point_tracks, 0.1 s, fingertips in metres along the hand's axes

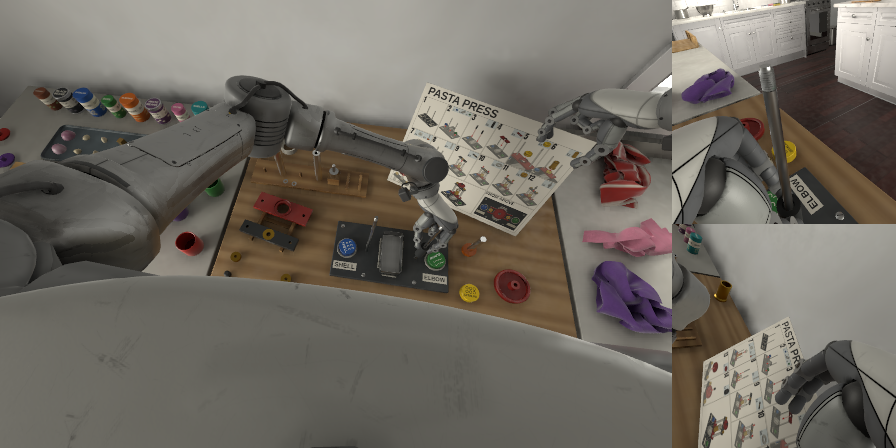R 433 -146 535, 0 41 91, -45 -82 36, 58, tips 13 14 134, 25 88 136, 7 88 135, -11 44 71. L 229 58 713, -19 74 65, -92 -37 16, 7, tips 16 -34 133, 17 -64 135, 7 -49 67, -11 -46 61. Base. Head 9 66. Camera 1584, 0 -41 -91
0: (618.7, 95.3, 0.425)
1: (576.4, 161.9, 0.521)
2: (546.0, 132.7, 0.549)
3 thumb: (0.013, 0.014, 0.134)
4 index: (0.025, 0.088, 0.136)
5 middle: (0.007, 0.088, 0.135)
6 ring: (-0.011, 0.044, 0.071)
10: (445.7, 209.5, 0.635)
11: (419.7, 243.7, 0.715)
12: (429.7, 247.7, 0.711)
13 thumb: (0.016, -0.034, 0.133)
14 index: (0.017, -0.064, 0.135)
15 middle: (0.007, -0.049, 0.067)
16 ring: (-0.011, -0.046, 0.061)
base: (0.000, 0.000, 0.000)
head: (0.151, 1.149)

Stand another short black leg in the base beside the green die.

0: (618.7, 95.4, 0.425)
1: (576.4, 162.1, 0.520)
2: (545.9, 132.8, 0.549)
3 thumb: (0.013, 0.013, 0.134)
4 index: (0.026, 0.088, 0.136)
5 middle: (0.007, 0.089, 0.135)
6 ring: (-0.011, 0.044, 0.070)
10: (441.2, 215.0, 0.661)
11: (417.7, 247.8, 0.740)
12: (425.0, 250.7, 0.737)
13 thumb: (0.019, -0.061, 0.123)
14 index: (0.022, -0.037, 0.123)
15 middle: (0.007, -0.048, 0.068)
